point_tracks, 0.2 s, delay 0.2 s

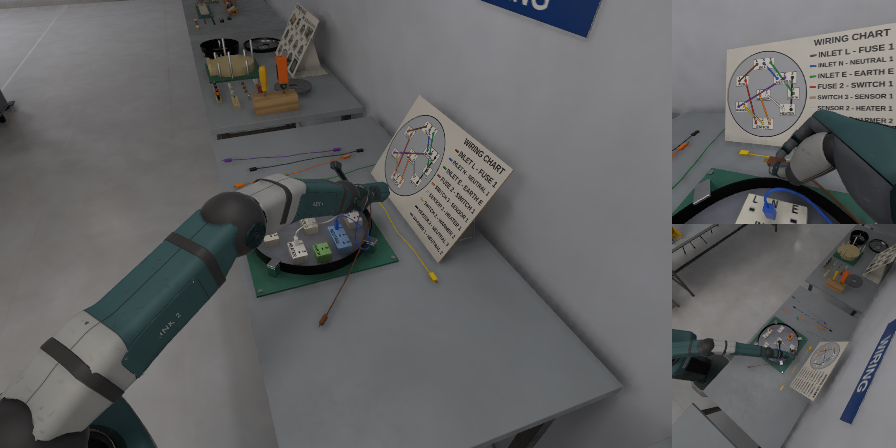R 88 -83 1128, -17 5 98, 97 -16 18, 1, tips 15 36 125, 16 58 126, 7 45 62. Base. Camera 766, 0 -76 -65
0: (378.1, 187.7, 1.010)
1: (362.6, 194.1, 1.126)
2: (369.7, 193.0, 1.130)
3: (0.015, 0.036, 0.125)
4: (0.016, 0.058, 0.126)
5: (0.007, 0.045, 0.062)
base: (0.000, 0.000, 0.000)

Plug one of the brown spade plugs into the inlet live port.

0: (377.6, 200.6, 1.039)
1: (362.9, 205.2, 1.156)
2: (369.6, 204.2, 1.159)
3: (0.016, 0.046, 0.122)
4: (0.017, 0.048, 0.123)
base: (0.000, 0.000, -0.001)
